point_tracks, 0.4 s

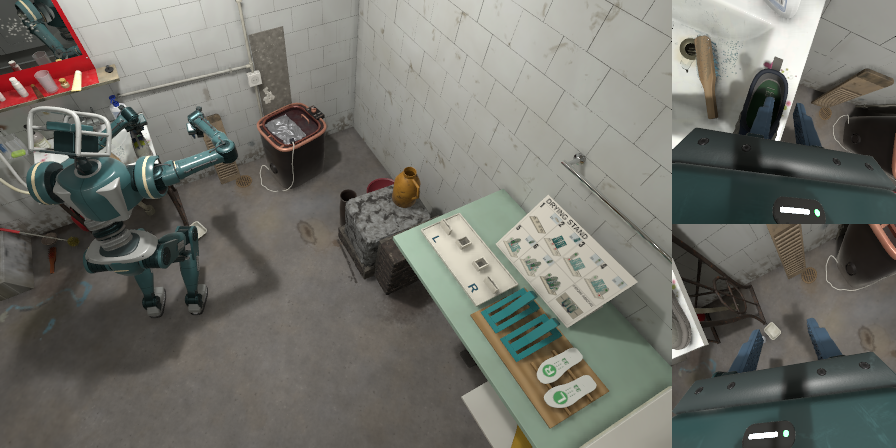R -714 -471 2083, -20 17 96, 95 -19 23, 62. L -1075 -516 2143, -27 11 96, 84 -46 29, 28. Base. Camera 2292, 0 -56 -83
0: (197.3, 125.0, 1.968)
1: (192.3, 135.2, 2.074)
2: (208.3, 133.1, 2.093)
10: (132.8, 120.3, 2.028)
11: (142.1, 126.5, 2.150)
12: (133.3, 130.0, 2.136)
base: (0.000, 0.000, 0.000)

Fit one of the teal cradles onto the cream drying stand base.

0: (199.6, 122.5, 1.985)
1: (201.5, 129.8, 2.108)
2: (216.2, 131.4, 2.100)
10: (126.7, 113.9, 1.972)
11: (143.7, 119.3, 2.100)
12: (124.2, 124.6, 2.079)
